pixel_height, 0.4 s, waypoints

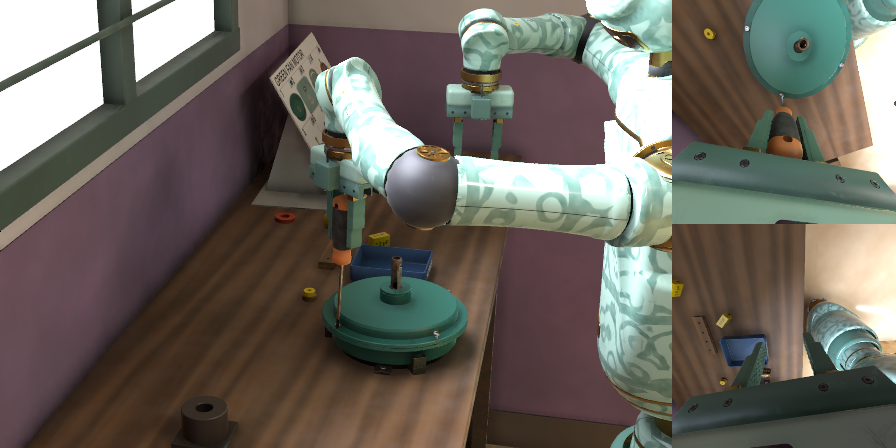R 251 610 1856, 0 100 0, 100 0 -4, 52. L 19 603 1469, -1 100 -2, 61 -1 -79, 31. Base. Camera 801, 0 37 93, 100 -1 0

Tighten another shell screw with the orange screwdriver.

R475154191 L342236195500576499491 B500500500
